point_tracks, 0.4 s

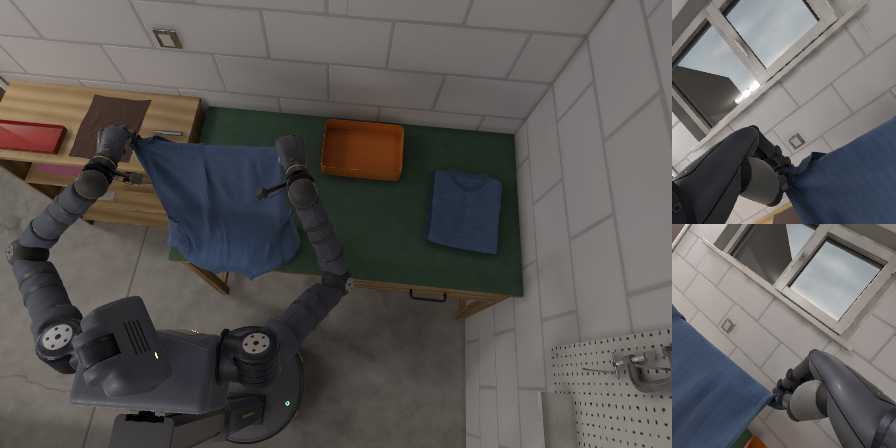R -150 -217 1169, -16 -24 96, -22 -94 -27, 0, tips 14 44 123, 23 51 126, 3 48 126, -12 47 122, -27 49 110. L -580 -247 1179, 4 -25 97, -6 96 25, 0, tips 17 -37 122, 22 -48 125, 4 -43 124, -13 -47 121, -28 -49 109. Base. Camera 2361, 0 -36 -93
0: (284.5, 150.2, 1.054)
1: (283.6, 150.7, 1.171)
2: (281.8, 143.9, 1.166)
3: (0.014, 0.044, 0.123)
4: (0.023, 0.051, 0.126)
5: (0.003, 0.048, 0.126)
6: (-0.012, 0.047, 0.122)
7: (-0.027, 0.049, 0.110)
10: (110.7, 139.8, 1.063)
11: (134.8, 141.0, 1.181)
12: (134.4, 134.0, 1.176)
13: (0.017, -0.037, 0.122)
14: (0.022, -0.048, 0.125)
15: (0.004, -0.043, 0.124)
16: (-0.013, -0.047, 0.121)
17: (-0.028, -0.049, 0.109)
base: (0.000, 0.000, 0.000)

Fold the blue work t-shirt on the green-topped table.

0: (284.9, 149.0, 1.057)
1: (284.0, 149.9, 1.175)
2: (282.3, 143.0, 1.170)
3: (0.022, 0.083, 0.097)
4: (0.017, 0.023, 0.110)
5: (0.006, 0.035, 0.118)
7: (-0.028, 0.050, 0.110)
10: (111.6, 138.7, 1.066)
11: (135.4, 140.2, 1.185)
12: (135.0, 133.1, 1.180)
13: (0.021, -0.073, 0.101)
14: (0.017, -0.023, 0.111)
15: (0.006, -0.035, 0.118)
